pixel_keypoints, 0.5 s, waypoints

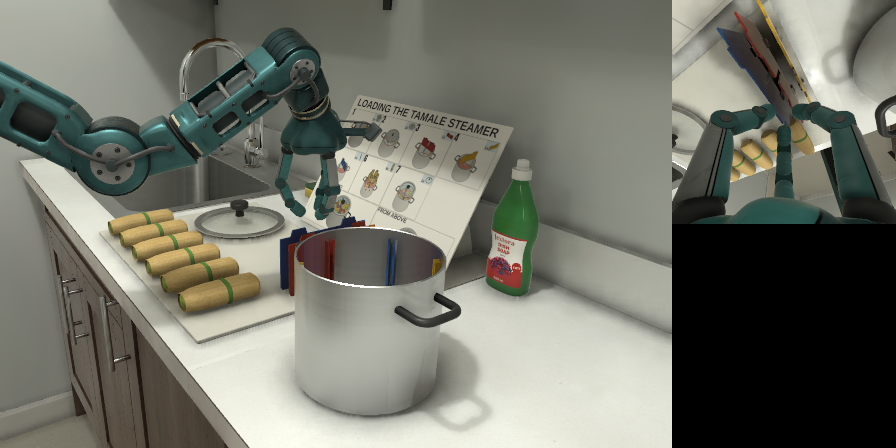R -36 -27 932, -2 94 35, -42 31 -85, 23, tips 0 -20 152, 17 10 152, -17 10 153. Camera 449, 2 -94 -35

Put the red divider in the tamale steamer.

R479391509484496506473507511t500503499i497498499m503498498
